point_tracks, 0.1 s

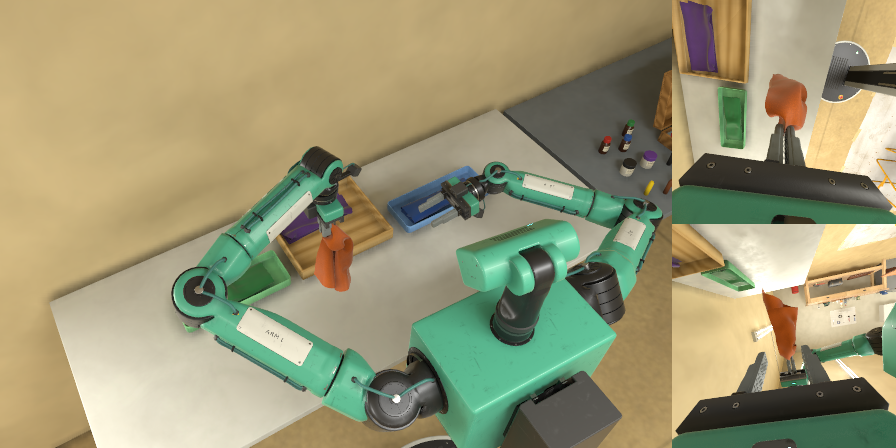R 247 -24 1634, -87 48 -14, 46 67 -58, 50. L -26 13 1467, 2 64 77, 47 67 -57, 4. Base. Camera 1566, -2 -64 -77
0: (466.4, 192.6, 1.651)
1: (421.2, 205.4, 1.654)
2: (435.8, 223.0, 1.614)
10: (322.0, 194.4, 1.375)
11: (326.3, 232.0, 1.460)
12: (321.7, 225.3, 1.474)
base: (0.000, 0.000, 0.000)

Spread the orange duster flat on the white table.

0: (466.4, 192.6, 1.651)
1: (421.2, 205.4, 1.654)
2: (435.8, 222.9, 1.614)
10: (321.9, 194.4, 1.375)
11: (326.1, 231.6, 1.461)
12: (322.0, 225.6, 1.473)
